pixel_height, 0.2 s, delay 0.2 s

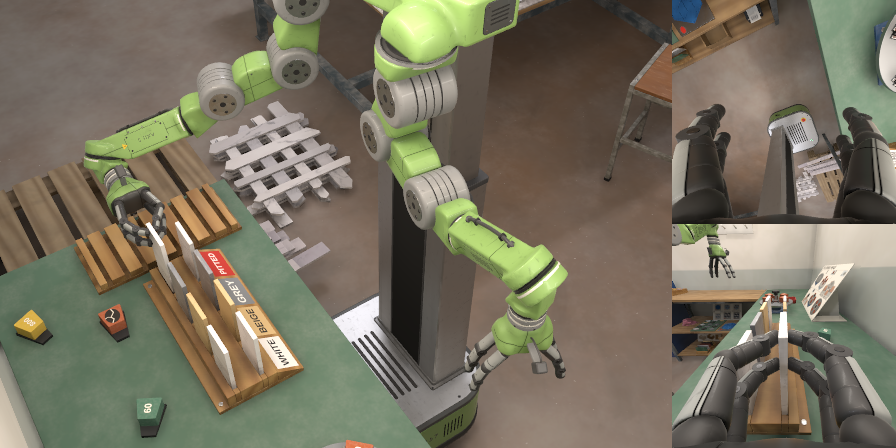R -435 1281 1182, 53 13 -84, -85 -1 -53, 3, tips 18 -10 146, 18 9 146, -18 9 146, -18 -10 146. L 256 1230 798, 0 100 0, -99 0 -14, 126, tips 18 74 147, 18 -74 147, -18 -74 147, -18 74 147. Base. Camera 1447, -3 73 68, 100 4 0

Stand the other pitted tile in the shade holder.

R151236156500500500497t500524486i500467478m500465477r500534479 L514368217
